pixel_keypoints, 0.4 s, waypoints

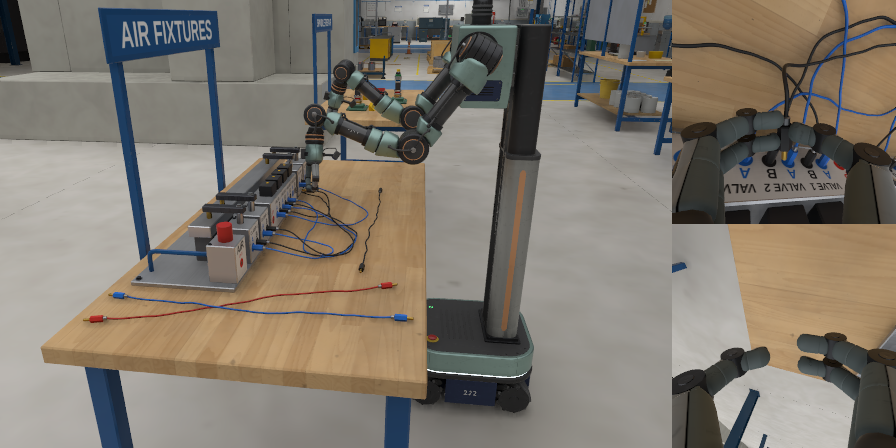R -33 -406 2134, -27 75 60, -4 61 -79, 23, tips 0 -21 130, 12 19 131, -12 20 131. L -72 -102 1651, -3 99 11, 17 11 -98, 5, tips 0 12 130, 12 -8 131, -12 -10 131. Base. Camera 584, -1 -93 -37

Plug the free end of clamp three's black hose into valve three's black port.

R499310500t500500500i500500500 L473394534472450535473449529t500476478i500519487m500523482 B500500500
